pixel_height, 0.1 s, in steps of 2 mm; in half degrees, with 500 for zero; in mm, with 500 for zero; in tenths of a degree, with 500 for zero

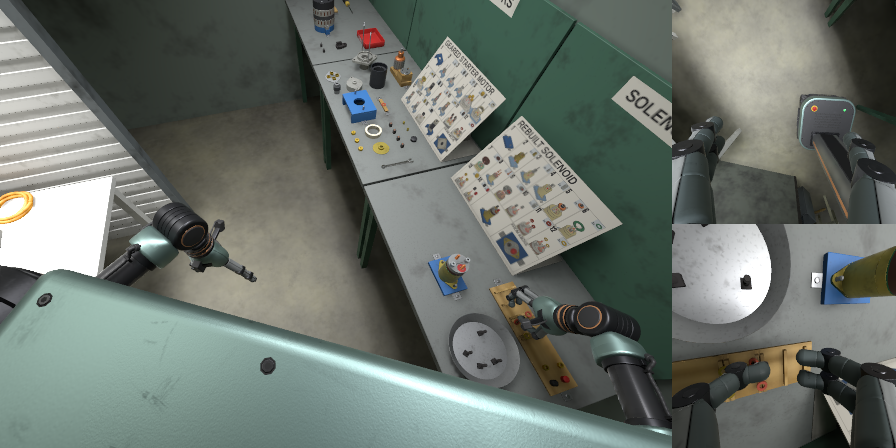R 495 778 178, -10 94 33, -29 -34 89, 25, tips 0 -22 129, 12 20 130, -12 20 130. L -288 681 256, 0 100 0, 97 0 -25, 126, tips 0 75 145, 12 -74 147, -12 -74 147. Base. Camera 1660, 0 86 50, 100 0 0

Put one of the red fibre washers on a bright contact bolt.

R518313435510464488501t500500501i500501501m500501501 L224270490 B500500500
